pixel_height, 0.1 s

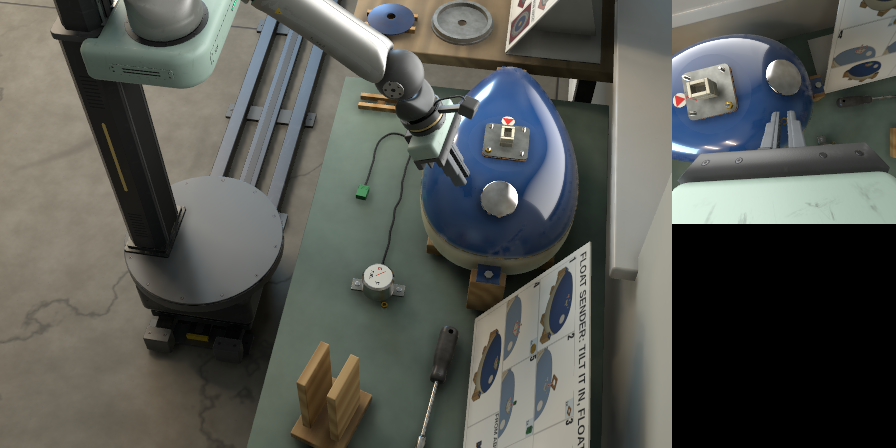R 163 1172 983, 46 87 -17, -33 -1 -94, 9. Camera 1399, -3 80 60, 100 4 0

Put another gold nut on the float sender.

R478146249501478499497
